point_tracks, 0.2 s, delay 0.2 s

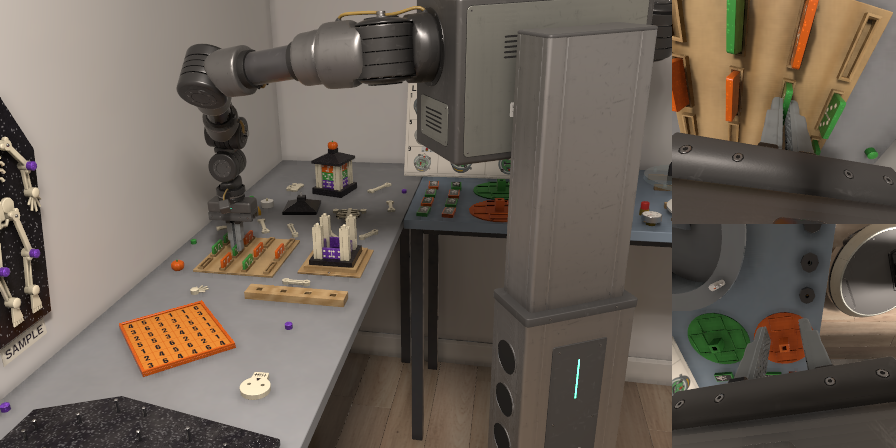R 572 -204 1706, 4 93 37, -4 37 -93, 34. L -244 52 1602, 5 93 37, -97 -5 26, 5. Base. Camera 655, -5 -93 -37
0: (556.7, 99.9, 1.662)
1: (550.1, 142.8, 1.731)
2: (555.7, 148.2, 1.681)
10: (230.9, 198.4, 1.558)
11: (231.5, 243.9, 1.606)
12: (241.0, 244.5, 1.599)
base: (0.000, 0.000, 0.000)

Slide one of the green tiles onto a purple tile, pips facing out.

0: (556.7, 99.9, 1.662)
1: (550.1, 142.9, 1.731)
2: (555.8, 148.2, 1.681)
10: (230.1, 182.8, 1.544)
11: (231.3, 229.3, 1.591)
12: (238.9, 229.8, 1.585)
base: (0.000, 0.000, -0.001)
